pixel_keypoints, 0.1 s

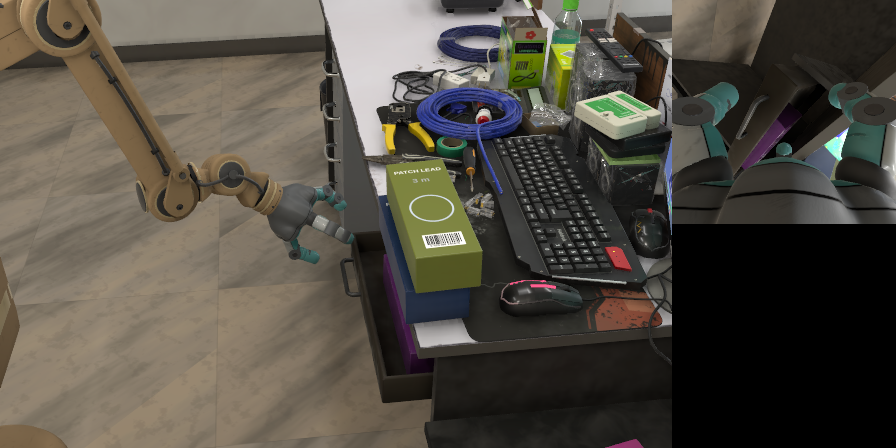R -10 13 1454, 80 44 40, 58 -71 -39, 100, tips 0 -61 120, 52 30 119, -52 30 119. Camera 886, -2 -83 -56

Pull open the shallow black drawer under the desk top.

R440466502476548502517474501t500500499i500500500m500500500
